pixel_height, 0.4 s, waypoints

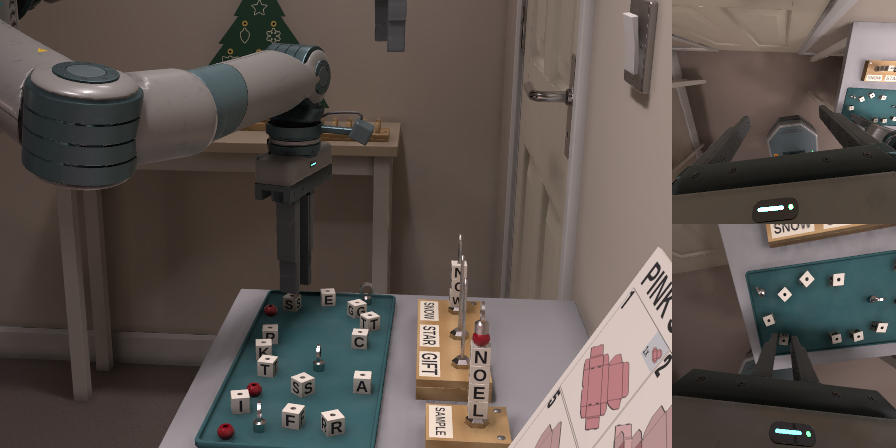R -49 422 1136, 0 100 0, -37 0 -93, 24. L 80 154 1449, 0 100 0, 9 0 -100, 128. Camera 468, 0 29 96, 100 0 0

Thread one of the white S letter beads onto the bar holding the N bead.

R295296020501500500500 L388037314500500500500
